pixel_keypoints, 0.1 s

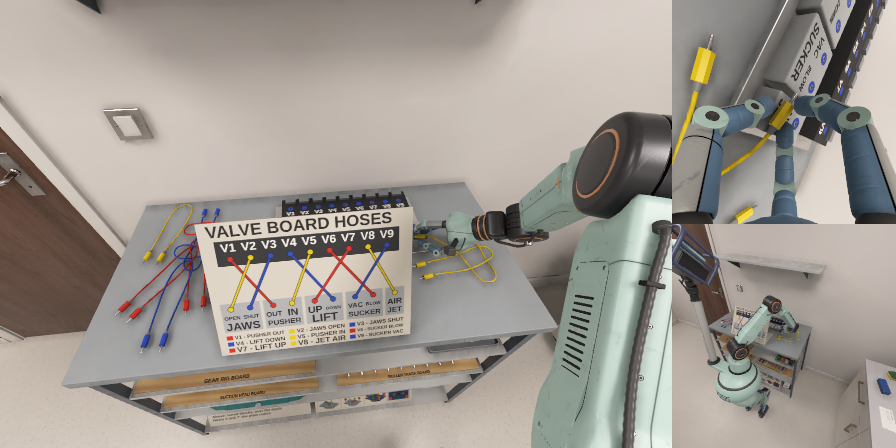R 235 31 793, -65 13 75, -10 -99 9, 21, tips 0 -19 147, 17 10 147, -15 10 146. Base. Camera 1524, 0 -68 -74

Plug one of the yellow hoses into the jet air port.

R632517529585531505584504496t500500500i500500500m499500500 B500500500
